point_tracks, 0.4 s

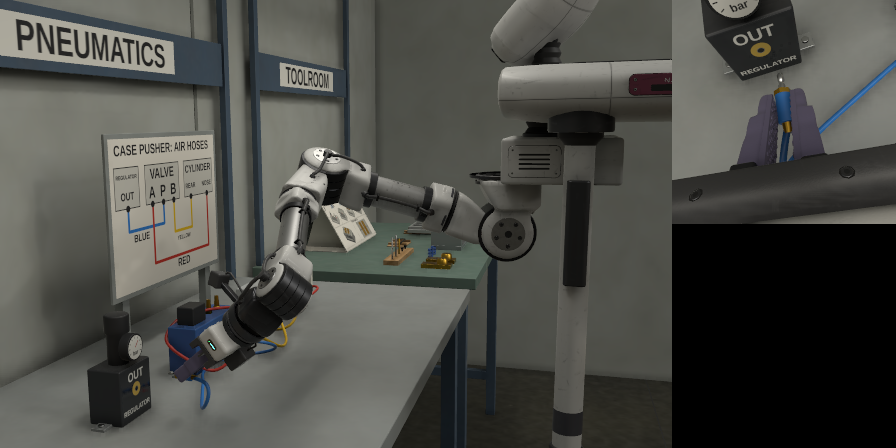R -233 230 1140, -71 59 38, 38 -13 91, 13. Base. Camera 468, -1 -99 -14
0: (236.8, 328.8, 1.095)
1: (180.6, 373.1, 1.126)
2: (192.4, 366.6, 1.155)
base: (0.000, 0.000, 0.000)

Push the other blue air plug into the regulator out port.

0: (217.6, 340.7, 1.106)
1: (162.4, 384.8, 1.135)
2: (169.1, 380.5, 1.154)
